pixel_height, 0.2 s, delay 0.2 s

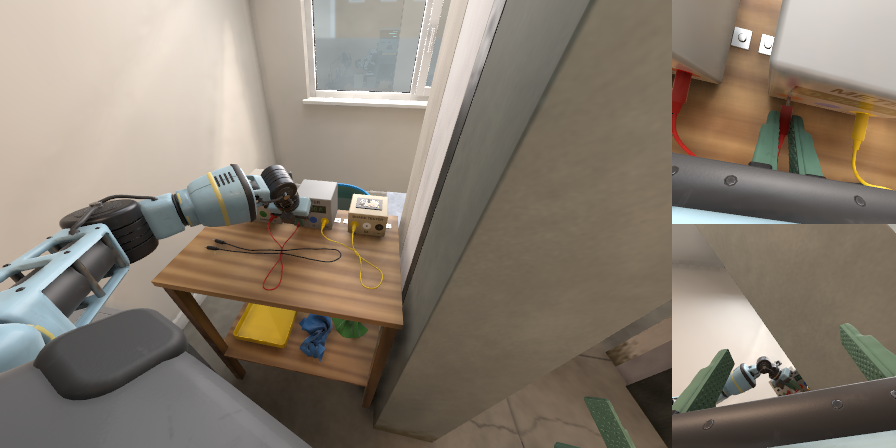R 254 303 42, -17 -47 87, 83 41 38, 110. L -121 455 572, 9 90 43, 98 -1 -17, 11. Base. Head 28 39. Camera 505, 0 63 78, 100 0 0

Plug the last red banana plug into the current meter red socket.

R590432202 L300217050500500500489 B500500500
